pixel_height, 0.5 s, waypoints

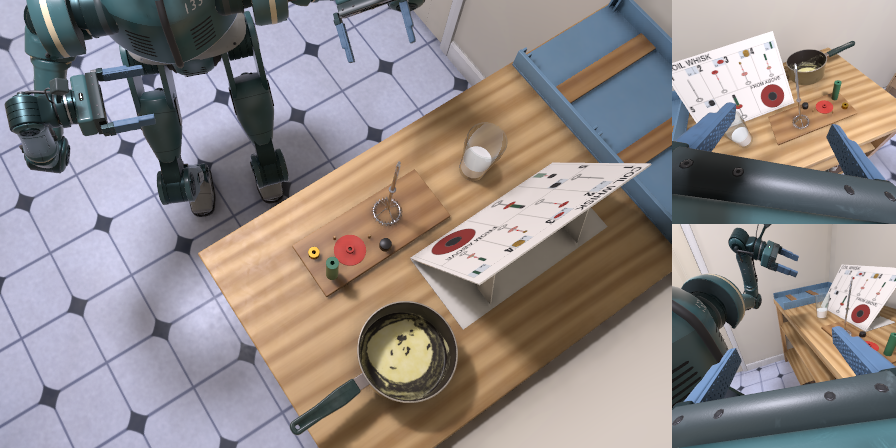R -354 1032 625, 94 14 30, 31 -10 -94, 110. L 97 992 710, 29 45 -84, -93 35 -13, 110. Base. Camera 1331, 1 94 33, 100 -1 0

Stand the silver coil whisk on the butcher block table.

L375056337501504508500
